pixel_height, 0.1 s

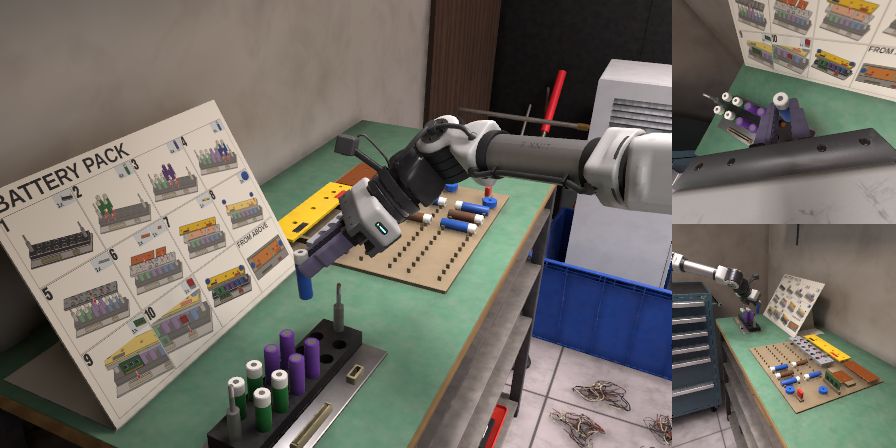R -33 418 714, -76 64 -11, -9 7 99, 17. Base. Camera 557, 0 45 89, 100 0 0

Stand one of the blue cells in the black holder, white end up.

R308280128505498510492 B500500500
